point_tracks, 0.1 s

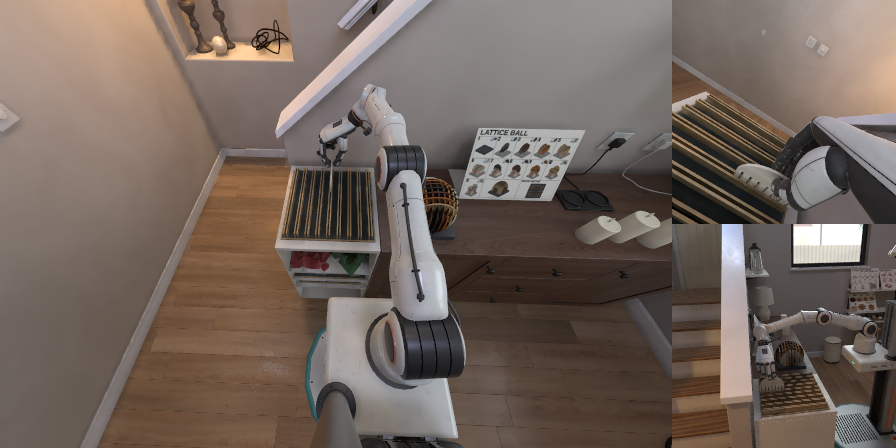R -18 -270 975, -5 61 79, -100 -6 -2, 7, tips 21 52 176, 34 79 179, 9 80 178, -14 57 94, -30 55 85. Base. Camera 811, 0 -54 -84
0: (332.0, 135.7, 0.880)
1: (333.9, 161.2, 0.975)
2: (327.8, 160.8, 0.975)
3: (0.021, 0.052, 0.176)
4: (0.034, 0.079, 0.179)
5: (0.009, 0.080, 0.178)
6: (-0.014, 0.057, 0.094)
7: (-0.030, 0.055, 0.085)
base: (0.000, 0.000, 0.000)

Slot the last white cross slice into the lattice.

0: (332.0, 135.7, 0.880)
1: (333.2, 161.1, 0.975)
2: (328.6, 160.8, 0.975)
3: (0.021, 0.056, 0.176)
4: (0.034, 0.075, 0.178)
5: (0.009, 0.075, 0.178)
